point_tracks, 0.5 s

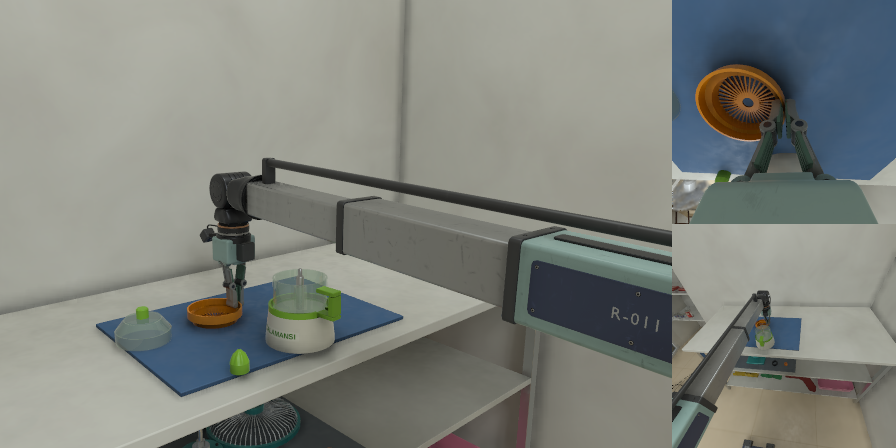R -208 155 1196, -1 98 21, 66 -15 74, 3. Base. Camera 446, 1 -98 -21
0: (232.8, 241.6, 1.170)
1: (229.8, 299.5, 1.188)
2: (238.4, 296.7, 1.204)
base: (0.000, 0.000, 0.000)

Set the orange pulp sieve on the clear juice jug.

0: (233.1, 229.6, 1.164)
1: (230.8, 287.8, 1.182)
2: (238.4, 285.6, 1.197)
